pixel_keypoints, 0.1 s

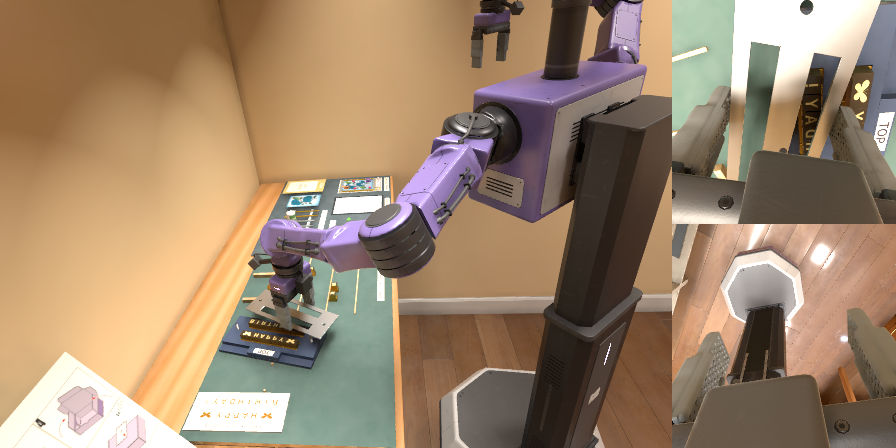R 437 -468 1166, 11 86 50, 83 -36 43, 94. L -90 209 971, 11 86 50, -54 47 -70, 79. Base. Camera 729, -11 -86 -50

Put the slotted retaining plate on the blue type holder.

R654184500 L437585478438666478455627481 B500500500
